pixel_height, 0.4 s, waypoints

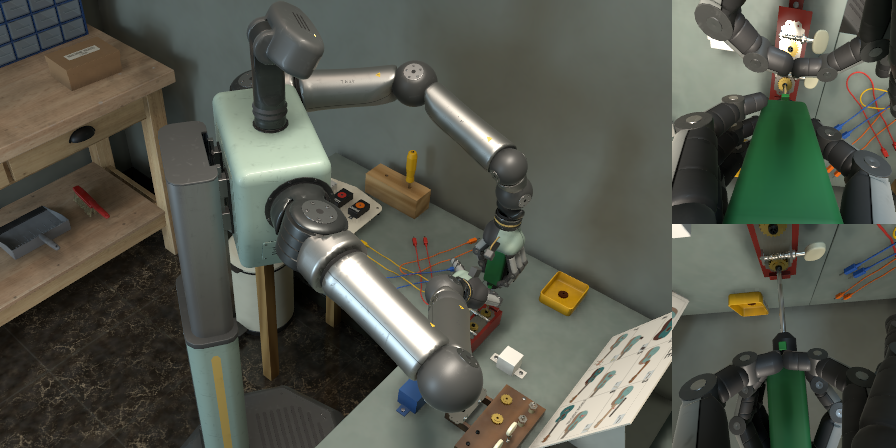R 364 1176 1122, 53 59 61, -75 -1 66, 0, tips 0 -10 128, 23 91 138, 0 5 130, -23 94 137. L 395 1154 1157, 0 100 -3, -79 2 61, 36, tips 0 27 145, 23 -24 146, 0 -26 146, -23 -23 146. Base. Camera 1346, 1 66 75, 100 -2 0

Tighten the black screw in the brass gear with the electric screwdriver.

R483288170499500501500t500502500i500500499m500497499r500503497 L495271193499457501486t500469488i500516495m500519493r500516495 B501500500
